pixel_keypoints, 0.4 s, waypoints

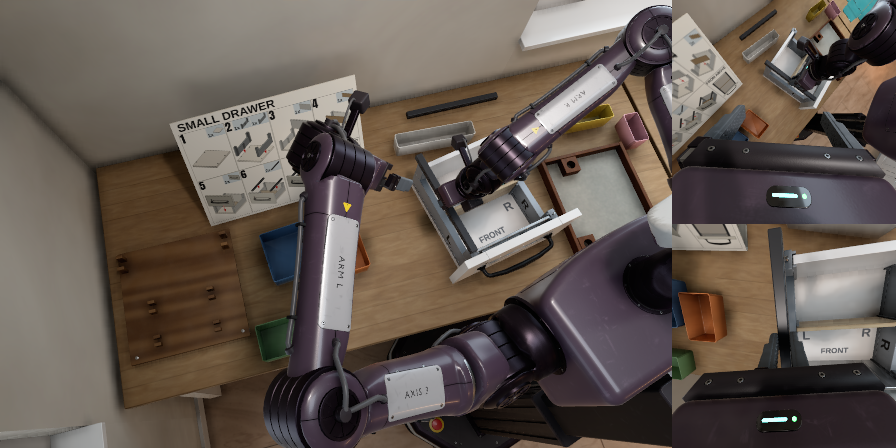R 249 -53 1180, -17 21 96, 90 -37 24, 15. L 70 -93 905, 47 3 88, 78 47 -43, 110. Base. Camera 1261, 1 -33 -94

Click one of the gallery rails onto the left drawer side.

R632443507605467508612463505 L507403500 B500500500
